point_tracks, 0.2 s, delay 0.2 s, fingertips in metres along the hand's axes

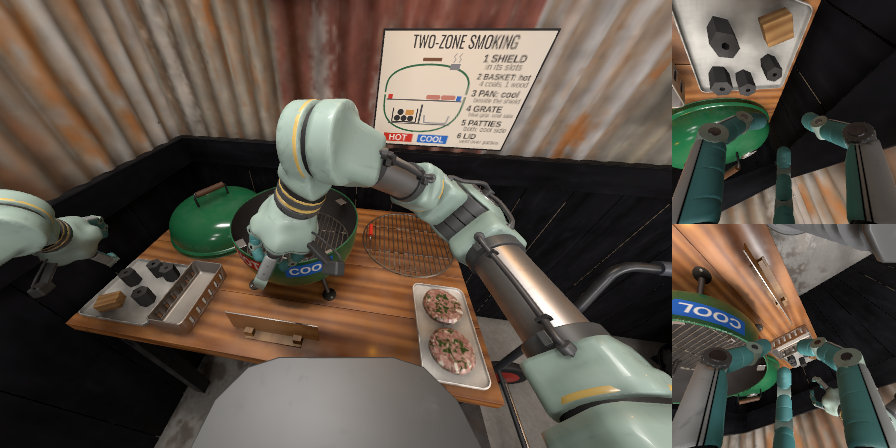R -113 70 380, -42 65 63, -85 -4 -52, 35, tips 0 -26 147, 22 13 147, -22 13 147. L -552 55 516, -41 23 88, -82 32 -47, 47, tips 0 32 147, 27 -16 147, -27 -16 147. Base. Head 0 40. Camera 566, 0 -76 -65
0: (288.8, 217.6, 0.304)
1: (283.9, 263.6, 0.394)
2: (251.3, 265.4, 0.366)
3 thumb: (0.000, -0.026, 0.147)
4 index: (0.022, 0.013, 0.147)
5 middle: (-0.022, 0.013, 0.147)
10: (60.4, 237.8, 0.410)
11: (75.3, 252.3, 0.500)
12: (113.8, 241.6, 0.531)
13 thumb: (0.000, 0.032, 0.147)
14 index: (0.027, -0.016, 0.147)
15 middle: (-0.027, -0.016, 0.147)
base: (0.000, 0.000, 0.000)
head: (0.001, 0.700)

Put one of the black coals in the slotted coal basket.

0: (290.9, 229.2, 0.318)
1: (285.8, 271.1, 0.408)
2: (254.2, 273.5, 0.379)
3 thumb: (0.000, -0.026, 0.146)
10: (61.6, 240.0, 0.427)
11: (80.7, 254.7, 0.521)
12: (117.6, 246.7, 0.548)
